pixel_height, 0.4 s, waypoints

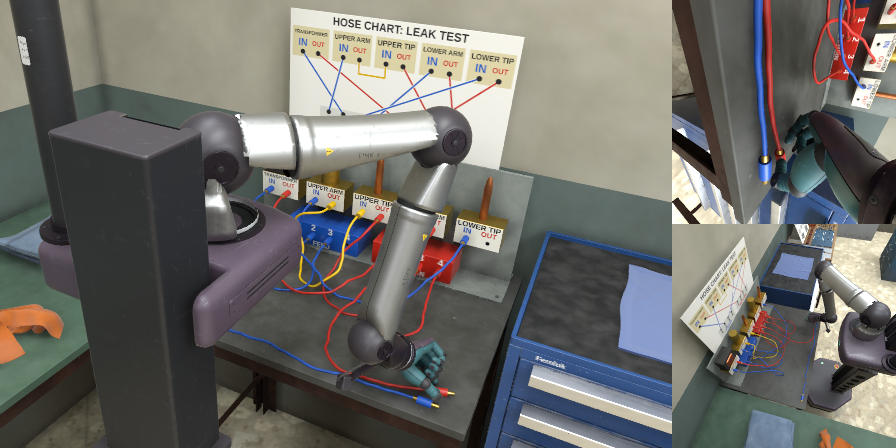R 240 795 840, 73 65 -19, 8 19 98, 14, tips 17 26 106, 17 67 108, 6 43 74, -10 40 66, -21 39 60. Base. Camera 802, 2 47 88, 100 -5 0

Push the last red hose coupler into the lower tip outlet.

R438384002520484500501t500500500i500500500m500500500r500500500l500500500 B500500500
